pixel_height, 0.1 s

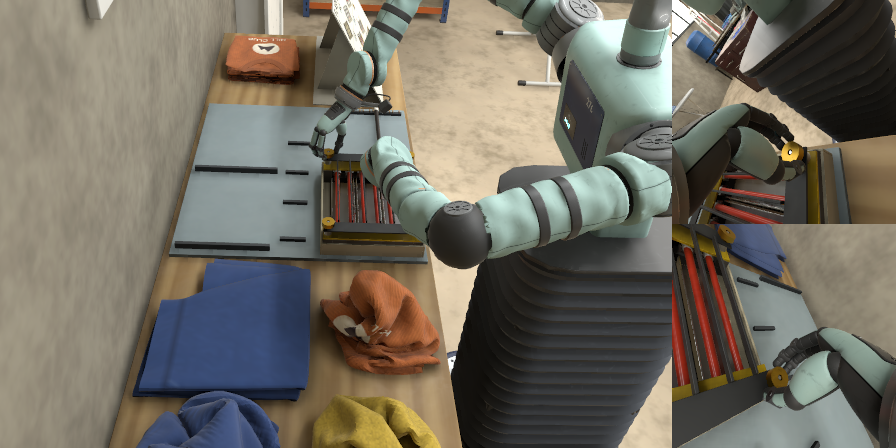R 23 846 1219, -1 100 1, -83 0 -56, 25, tips 12 19 105, 20 56 105, 5 56 105. L 206 844 983, 0 100 0, -82 0 -57, 25, tips 13 -21 104, 20 -59 105, 5 -58 104. Base. Camera 927, 3 66 75, 100 -5 0

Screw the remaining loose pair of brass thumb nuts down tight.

R327151082500445500501t500501500i500502500m500502500 L419224081500445500499t500499500i500500500m500500500 B500500500
